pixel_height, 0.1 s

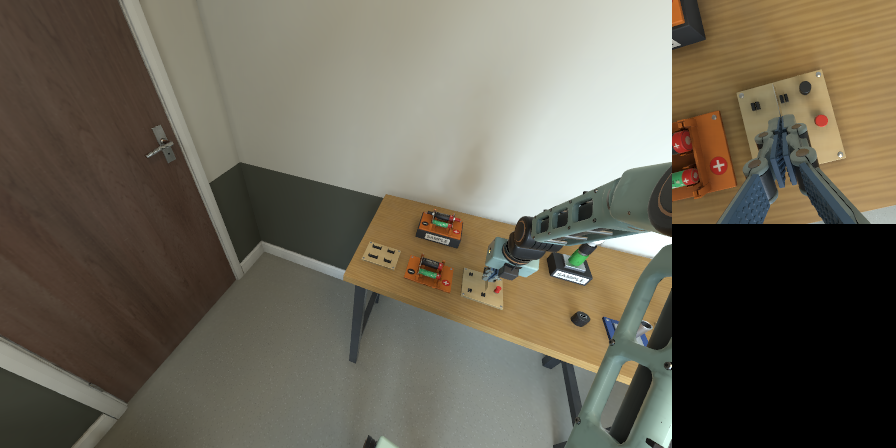R 450 627 470, 15 93 33, 91 0 -41, 0. Base. Camera 700, 0 67 74, 100 0 0

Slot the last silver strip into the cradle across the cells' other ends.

R477266094497500501500 B500500500
